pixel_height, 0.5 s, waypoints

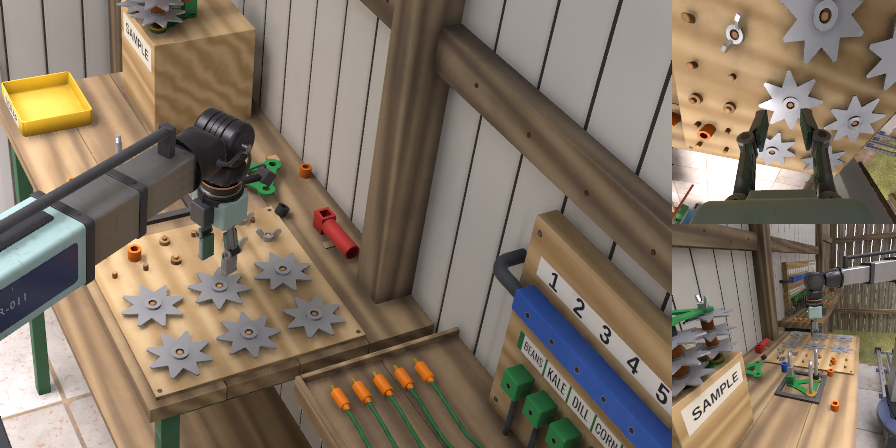R -78 1144 1349, -1 100 0, 74 0 -68, 40. Base. Camera 1184, 6 62 79, 100 -10 0

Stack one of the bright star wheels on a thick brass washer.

R220266028500501500500 B500500500
